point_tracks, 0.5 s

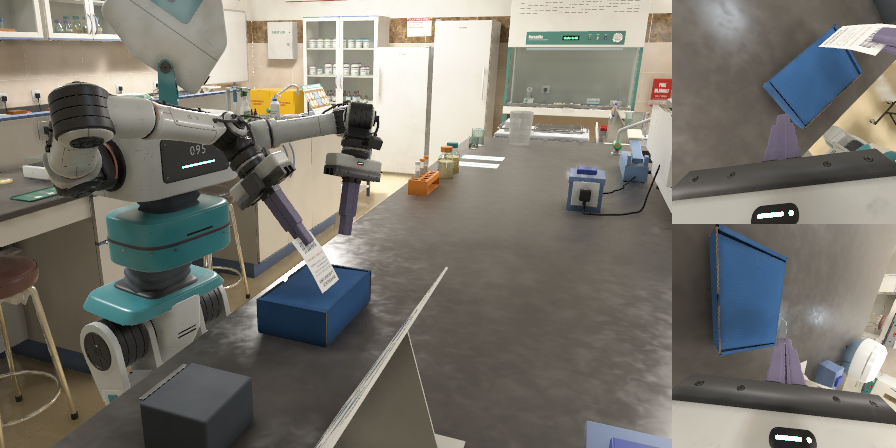R -61 31 1114, 58 81 -3, 70 -52 -49, 0. L 21 13 1307, -13 99 1, -80 -10 -59, 0. Base. Camera 544, 0 -96 -29
0: (267.3, 188.6, 1.118)
1: (299.9, 241.5, 1.119)
2: (306.9, 236.2, 1.110)
10: (351.1, 176.3, 1.306)
11: (340.7, 228.4, 1.301)
12: (347.6, 229.2, 1.313)
base: (0.000, 0.000, 0.000)

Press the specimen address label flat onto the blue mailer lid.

0: (272.0, 198.9, 1.165)
1: (303.5, 249.5, 1.167)
2: (310.3, 244.4, 1.157)
10: (350.7, 178.6, 1.295)
11: (340.0, 231.1, 1.291)
12: (347.3, 232.0, 1.303)
